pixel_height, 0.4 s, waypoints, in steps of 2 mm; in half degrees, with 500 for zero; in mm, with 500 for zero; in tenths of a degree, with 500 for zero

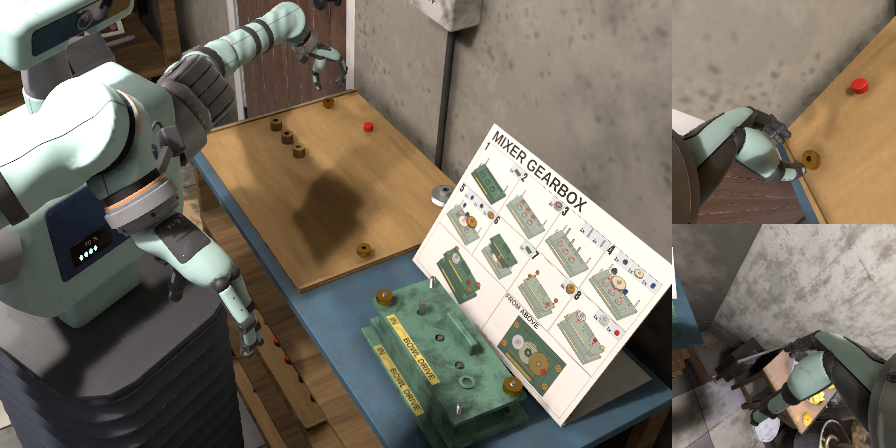R -117 536 488, 0 100 0, 80 0 -60, 81, tips 13 -10 103, 18 89 104, 3 90 105. L -19 937 1592, 1 100 0, -89 0 -46, 38, tips 13 -14 104, 20 -65 106, 5 -65 105. Base. Camera 1848, 0 65 76, 100 0 0

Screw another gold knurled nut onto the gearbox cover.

R212315656500500500500 L327101432501500500506t499503500i500497500m500497500 B500500500
